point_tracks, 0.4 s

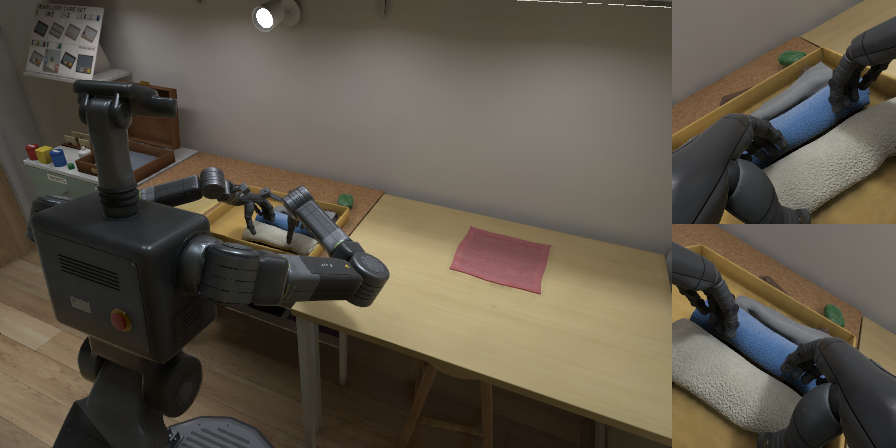R -129 24 1429, -23 75 62, 28 -56 78, 70, tips 15 4 125, 21 89 125, 4 89 125, -12 90 122, -27 90 109. L -233 0 1470, 26 86 43, -53 50 -68, 71, tips 14 -4 124, 21 -89 126, 4 -90 126, -12 -90 121, -27 -90 109. Base. Camera 1602, -1 -84 -54
0: (300.6, 200.7, 1.355)
1: (288.0, 239.4, 1.394)
2: (298.4, 222.8, 1.464)
3: (0.015, 0.004, 0.125)
4: (0.021, 0.089, 0.125)
5: (0.004, 0.089, 0.125)
6: (-0.012, 0.090, 0.122)
7: (-0.027, 0.090, 0.109)
10: (248.5, 189.2, 1.418)
11: (252.1, 230.4, 1.439)
12: (270.4, 216.0, 1.501)
13: (0.014, -0.004, 0.124)
14: (0.021, -0.089, 0.126)
15: (0.004, -0.090, 0.126)
16: (-0.012, -0.090, 0.121)
17: (-0.027, -0.090, 0.109)
base: (0.000, 0.000, 0.000)

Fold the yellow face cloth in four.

0: (300.1, 194.0, 1.341)
1: (287.4, 233.4, 1.380)
2: (297.8, 216.8, 1.451)
4: (0.021, 0.090, 0.125)
7: (-0.028, 0.091, 0.108)
10: (247.3, 182.6, 1.404)
11: (250.9, 224.3, 1.425)
12: (269.5, 210.1, 1.487)
13: (0.015, -0.004, 0.124)
14: (0.021, -0.090, 0.126)
15: (0.004, -0.090, 0.125)
17: (-0.027, -0.091, 0.108)
